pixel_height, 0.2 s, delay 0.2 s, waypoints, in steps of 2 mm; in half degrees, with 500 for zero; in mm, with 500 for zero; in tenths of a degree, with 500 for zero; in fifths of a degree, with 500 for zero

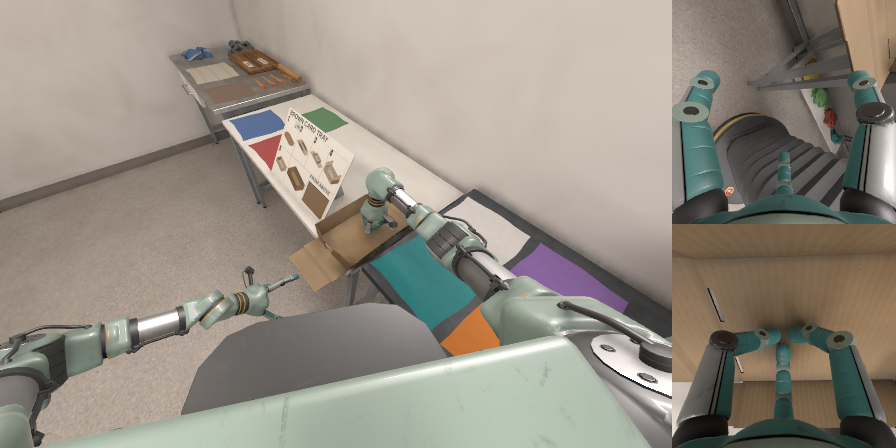R 134 689 518, 0 100 1, -99 0 -11, 11, tips 0 -13 141, 12 6 142, -12 6 142. L -179 743 278, 55 72 43, 56 -70 44, 142, tips 0 82 147, 71 -41 146, -71 -41 147. Base. Head -10 52. Camera 1501, 0 79 62, 100 0 0

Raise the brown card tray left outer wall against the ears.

R370230399499499499517t500491505i507504504m495503503 L285295365498500503500t500500500i500500500m499499499 B500500500 E499500
